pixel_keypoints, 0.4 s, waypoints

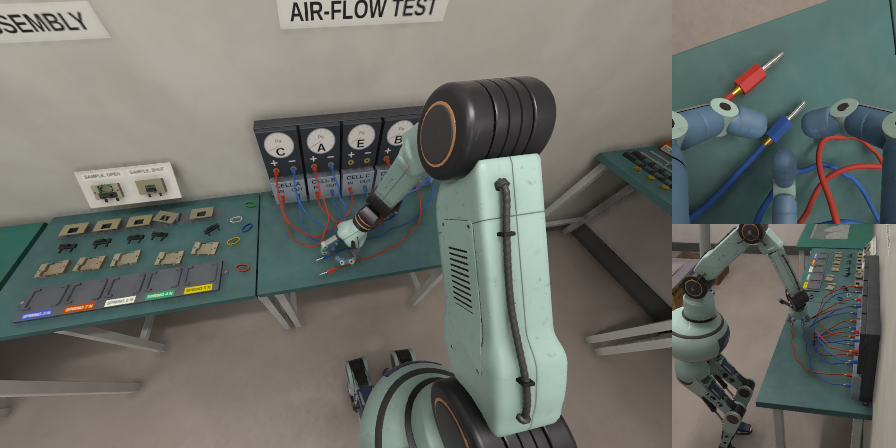R -15 99 725, -57 65 50, -68 -72 14, 27, tips 0 -22 132, 19 11 132, -18 11 133. Base. Head -10 54. Camera 693, 0 -59 -81

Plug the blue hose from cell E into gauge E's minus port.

R511505489503558487483533498t500477514i517510513m482510513 B500500500 E499499
